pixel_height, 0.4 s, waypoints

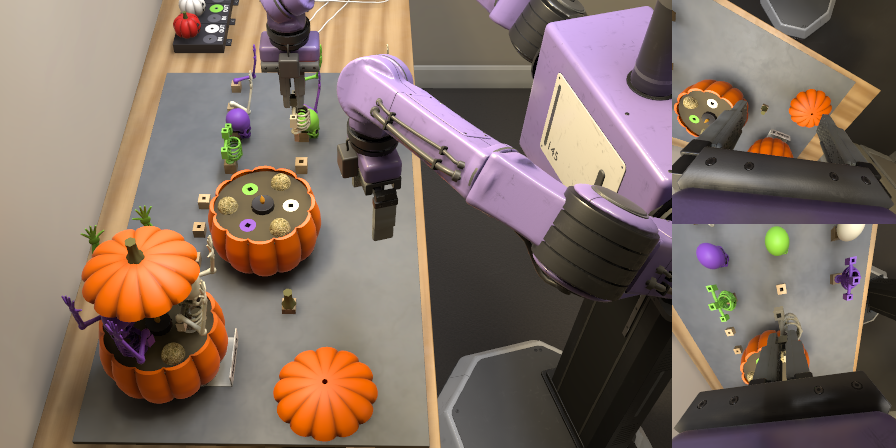R -88 869 1026, 0 100 0, 100 0 -1, 12. L 37 808 722, 0 100 0, 25 0 -97, 94. Base. Camera 1100, -1 76 65, 100 2 0

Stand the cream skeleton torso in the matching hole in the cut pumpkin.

R287148238500496501497 L371204292500500500500 B500500500
